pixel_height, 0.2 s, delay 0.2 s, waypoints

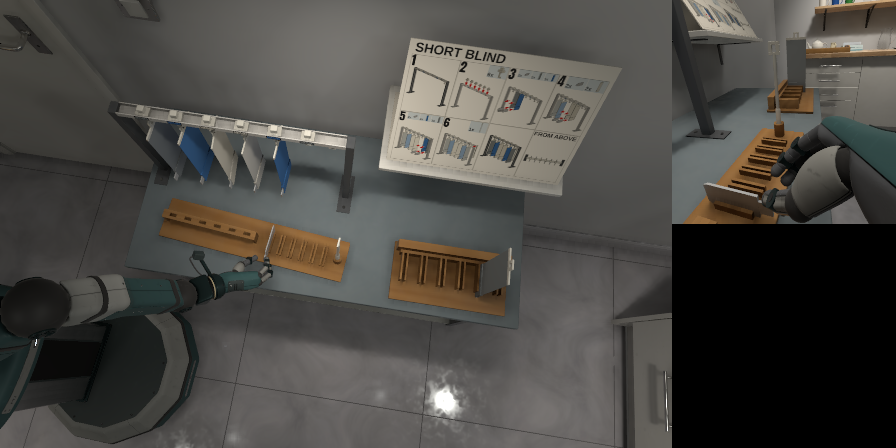R -192 1234 244, 26 71 66, 95 -7 -30, 16, tips 15 31 125, 21 62 126, 5 62 126. Base. Camera 1316, 1 96 27, 100 -1 0

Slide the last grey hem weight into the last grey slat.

R260258067501501500501t500499499i500500500m501501499 B500500500
